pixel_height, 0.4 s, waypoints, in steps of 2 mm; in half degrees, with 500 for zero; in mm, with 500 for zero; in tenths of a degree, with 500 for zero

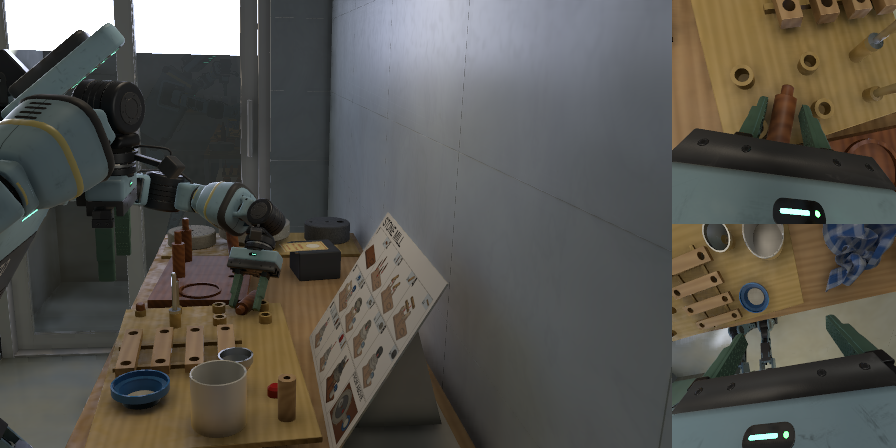R -299 280 883, -1 100 -1, 13 -1 -99, 110. L -185 527 1364, -16 79 -60, -96 0 27, 44. Base. Camera 1358, 1 24 97, 100 -3 0

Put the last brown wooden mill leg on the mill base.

R115258539 L244302415500500500460 B500500500
